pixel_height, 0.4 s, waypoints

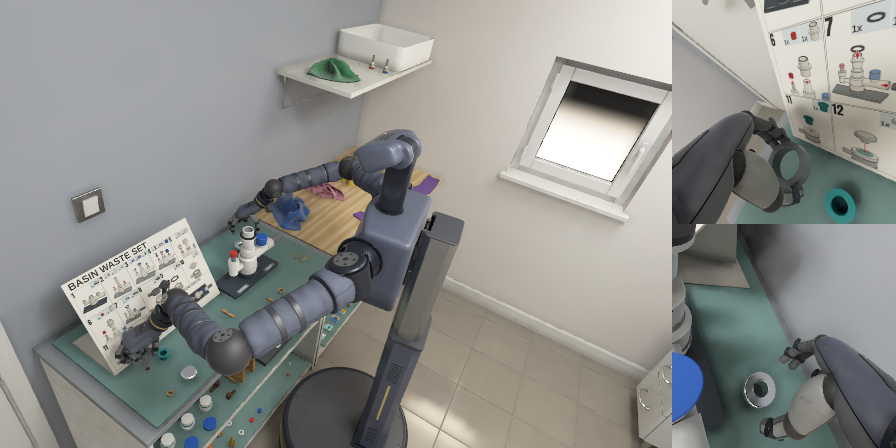R -219 1026 1344, 1 100 0, -99 1 -15, 73, tips 15 3 124, 24 91 125, 6 91 125, -10 40 66, -22 39 60. L -405 1047 745, 0 100 0, 91 0 41, 49, tips 15 -15 124, 23 -79 126, 6 -79 125, -10 -43 56, -22 -42 51. Base. Camera 1131, 8 57 82, 99 -14 0

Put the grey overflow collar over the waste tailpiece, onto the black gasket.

R241235083500501501501t500500500i500500501m500500500r500500500l500500500 L169309161499534500486t501485498i499508499m500508499r500500500l501501500 B500500500
